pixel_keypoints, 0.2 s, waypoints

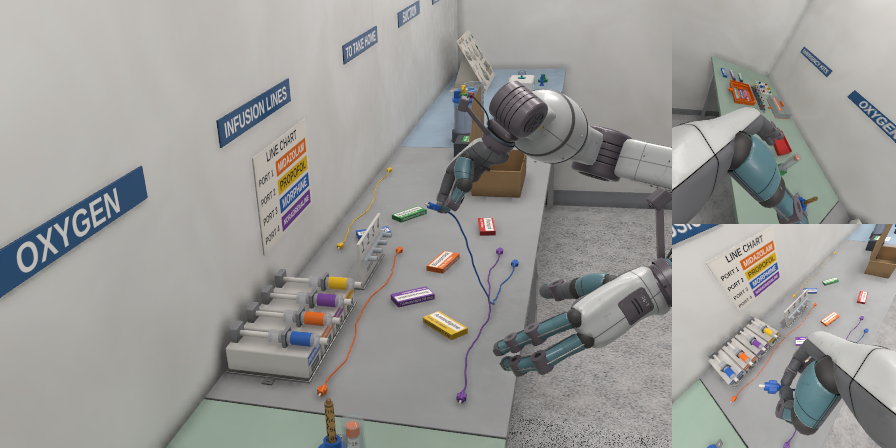R 214 -20 1509, -43 90 -9, -11 5 99, 0, tips 24 46 133, 28 66 136, 9 55 84. L 265 131 1025, -64 23 74, 57 -51 65, 119, tips 21 13 152, 30 -130 154, 6 -130 154. Base. Camera 907, -7 -92 -38

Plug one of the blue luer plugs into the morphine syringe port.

R611438499588518498587519498t501504498i500497499m500500500 L772623500712599500671688501 B500500500
